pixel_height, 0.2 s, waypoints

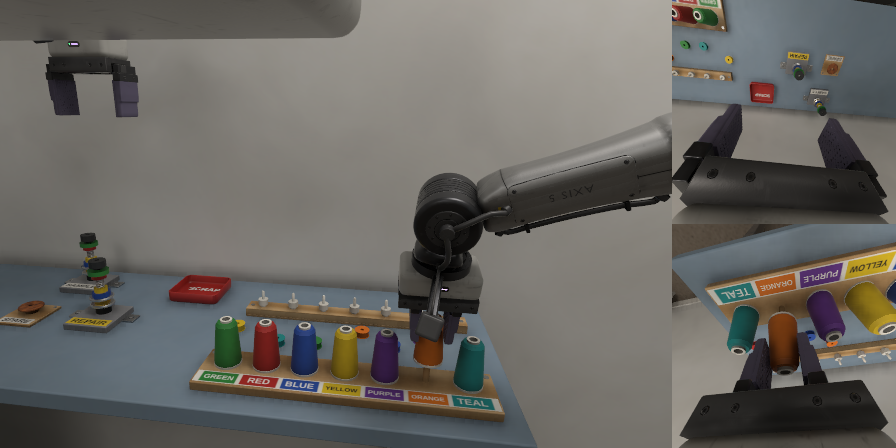R 134 278 494, 3 97 26, -99 0 12, 33. L -365 10 654, 0 100 0, -98 0 20, 94. Base. Camera 378, 1 27 96, 100 -2 0

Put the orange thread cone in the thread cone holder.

R429336083500500500494 B500500500
